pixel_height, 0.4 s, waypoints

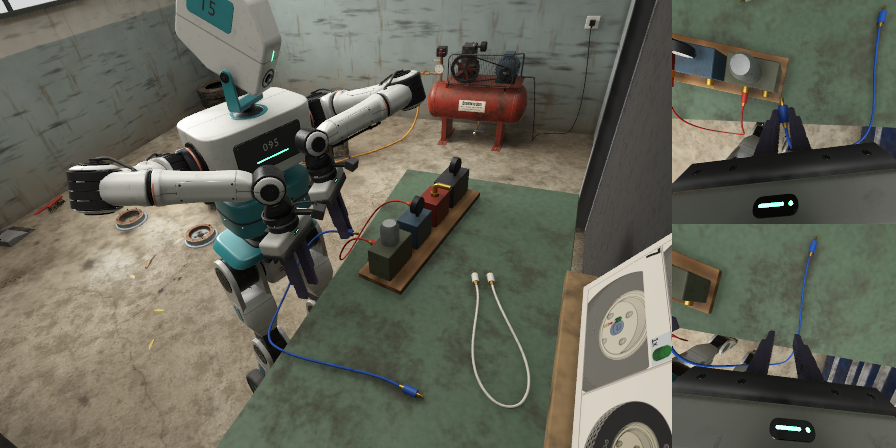R -136 655 654, 13 99 -6, -41 0 -91, 34. L -50 673 860, 20 98 -6, -29 0 -96, 16. Base. Camera 853, -7 60 80, 99 11 0

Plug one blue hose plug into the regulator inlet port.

R306285198 L345230180500500500484 B500500627
